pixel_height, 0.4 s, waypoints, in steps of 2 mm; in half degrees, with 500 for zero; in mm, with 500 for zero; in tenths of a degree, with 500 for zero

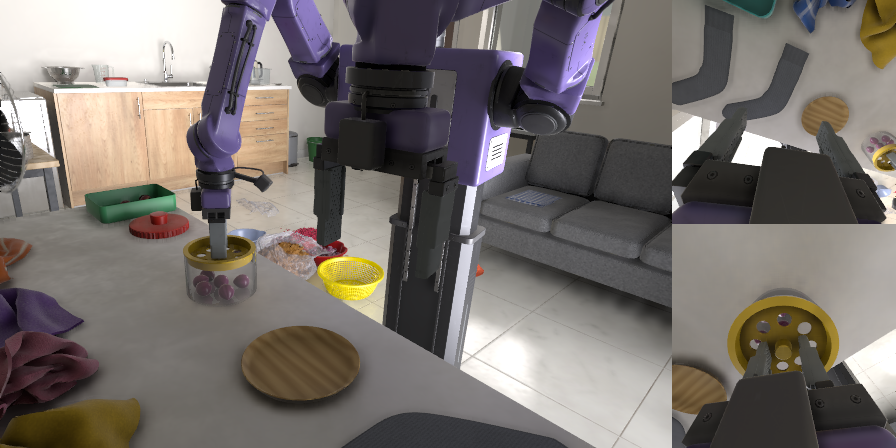R -209 359 817, 0 100 0, -19 0 98, 39. L 44 160 385, 0 100 0, -81 0 59, 94. Base. Camera 1234, 2 35 94, 100 -5 0

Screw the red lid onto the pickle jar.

R184220452500471500500 L375244537 B500500500
